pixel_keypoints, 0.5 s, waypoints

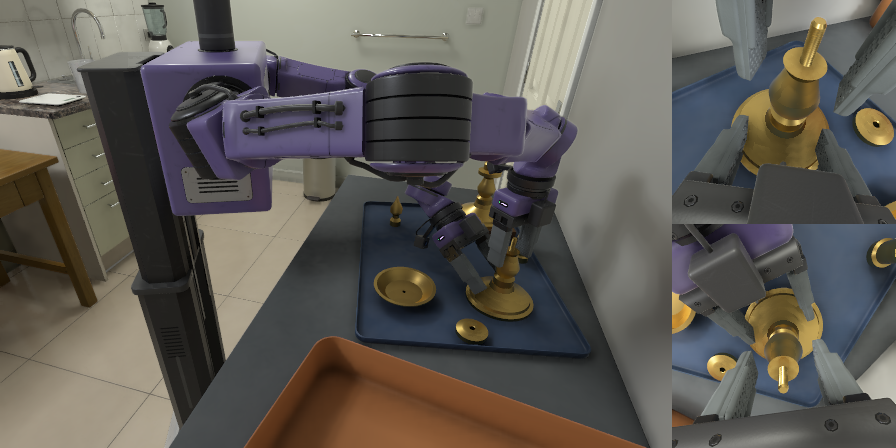R 308 51 700, 0 87 50, 90 -21 38, 58. L 291 101 750, 50 82 -26, -78 31 -54, 72. Base. Camera 1351, 1 -86 -50

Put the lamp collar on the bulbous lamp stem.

R695405422677525401676491456 L615503502639595506664568502 B500500501
